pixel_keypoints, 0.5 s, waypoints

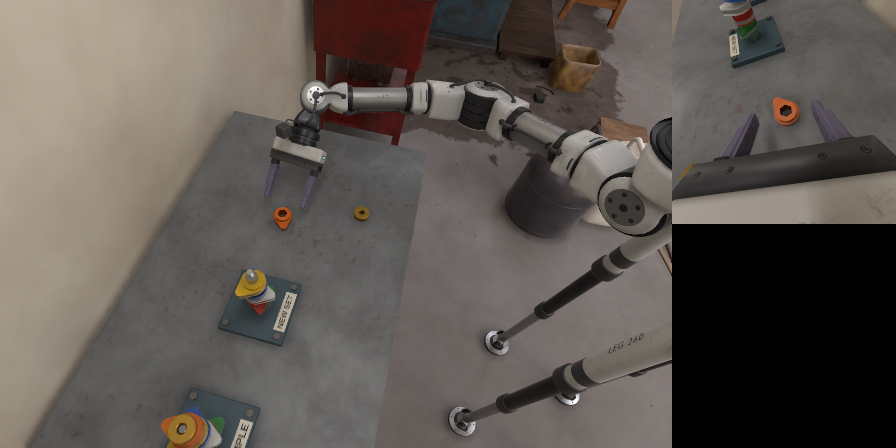R -112 -61 867, -30 95 12, -94 -32 16, 74. Base. Camera 753, 4 -54 -84

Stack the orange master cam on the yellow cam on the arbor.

R461406521463490522430474520 B500500500
